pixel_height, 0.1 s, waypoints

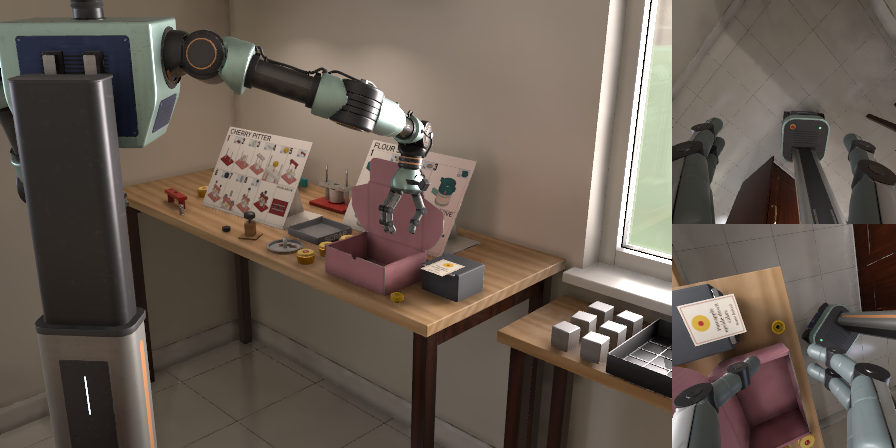R 155 607 1742, -14 97 -20, -84 -22 -50, 51, tips 0 -35 145, 12 33 146, -12 33 146. L -677 607 1998, 0 100 0, 100 0 -10, 126, tips 0 75 145, 12 -74 147, -12 -74 147. Base. Camera 796, 0 32 95, 100 1 0

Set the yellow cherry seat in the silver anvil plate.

R400249135506499495499t500500500i500500500m500500500 L098200189500500500500 B500501499
